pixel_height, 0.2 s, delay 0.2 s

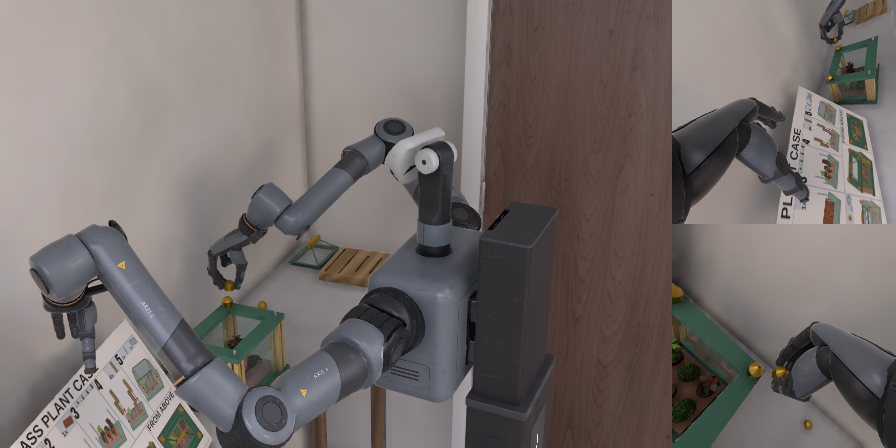R -262 823 1614, 0 100 1, -97 0 25, 17, tips 17 28 124, 25 61 125, 6 61 125, -14 42 56. L -422 682 1122, 0 100 1, 37 1 -93, 96, tips 17 13 122, 29 -106 123, 6 -107 125, -18 -107 121. Camera 1015, -1 39 92, 100 3 0

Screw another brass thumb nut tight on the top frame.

R228288209500440500485t501511497i499494498m500494498r500500500 L085346333
